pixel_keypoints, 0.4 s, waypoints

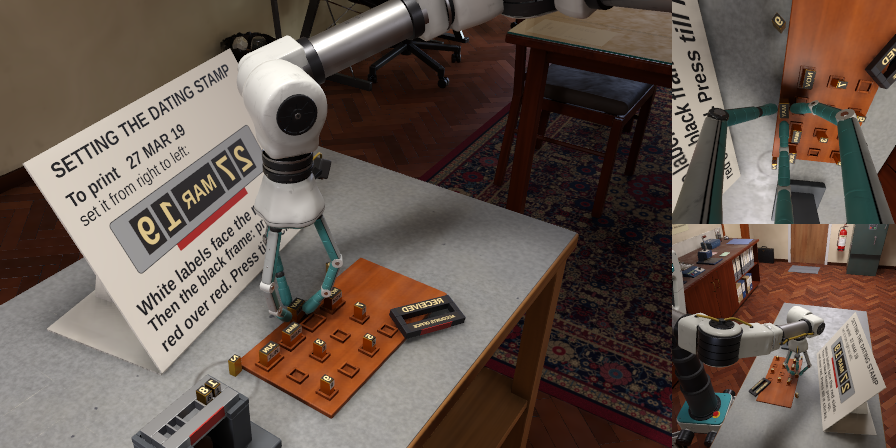R -57 109 960, 0 84 54, 53 46 -71, 22, tips 0 -17 200, 15 9 200, -15 9 200. Base. Camera 650, 0 -84 -55

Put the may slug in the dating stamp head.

R453509499451610495463628504t500505500i497499500m509495499 B500501500
